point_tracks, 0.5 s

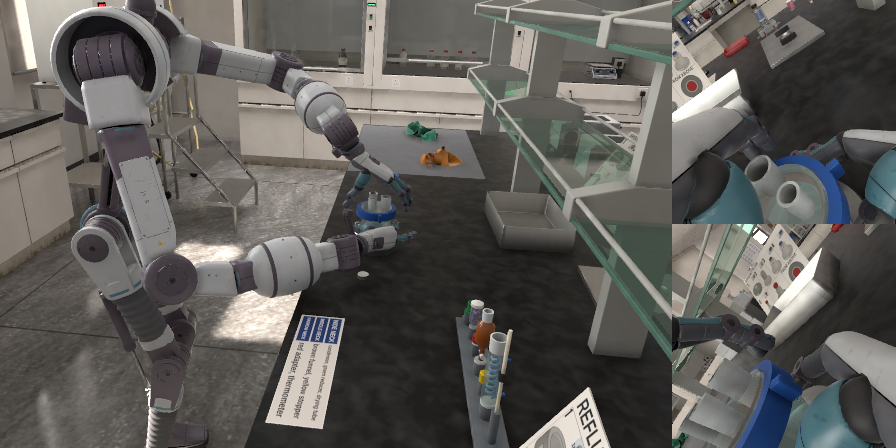R 121 2 1644, -7 -30 95, 99 11 11, 116, tips 10 6 155, 33 108 157, 6 176 138. L 121 -49 1635, -2 92 39, -99 -6 10, 119, tips 21 31 142, 30 -147 142, 6 -148 143. Base. Camera 1512, 3 -92 -39
0: (381.1, 236.3, 1.530)
1: (352.9, 220.9, 1.637)
2: (397.0, 226.1, 1.652)
3: (0.010, 0.006, 0.155)
4: (0.033, 0.108, 0.157)
5: (0.006, 0.176, 0.138)
10: (377.3, 168.1, 1.588)
11: (352.2, 205.2, 1.642)
12: (398.6, 207.9, 1.628)
13: (0.021, 0.031, 0.142)
14: (0.030, -0.147, 0.142)
15: (0.006, -0.148, 0.143)
base: (0.000, 0.000, 0.000)

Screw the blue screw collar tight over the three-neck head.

0: (381.9, 236.7, 1.530)
1: (356.3, 222.0, 1.639)
2: (395.8, 226.0, 1.651)
3: (0.005, 0.033, 0.155)
4: (0.033, 0.093, 0.157)
10: (378.0, 168.7, 1.590)
11: (352.9, 205.7, 1.643)
12: (399.2, 208.5, 1.629)
13: (0.021, 0.030, 0.142)
14: (0.030, -0.146, 0.143)
15: (0.006, -0.146, 0.144)
